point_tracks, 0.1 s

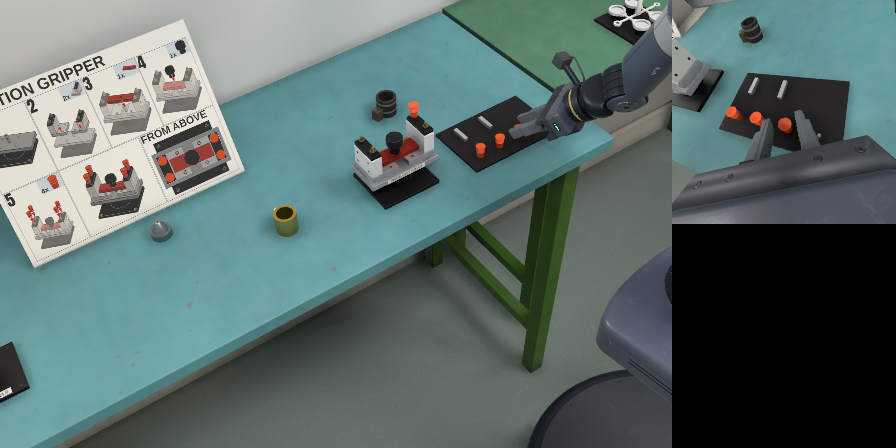R 351 -187 1494, -60 19 78, 50 -66 55, 33. Base. Camera 1030, -9 -68 -73
0: (573.0, 105.0, 1.401)
1: (514.9, 132.9, 1.479)
2: (525.3, 116.3, 1.509)
base: (0.000, 0.000, 0.000)

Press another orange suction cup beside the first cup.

0: (571.8, 109.6, 1.409)
1: (514.1, 137.0, 1.487)
2: (524.6, 120.4, 1.517)
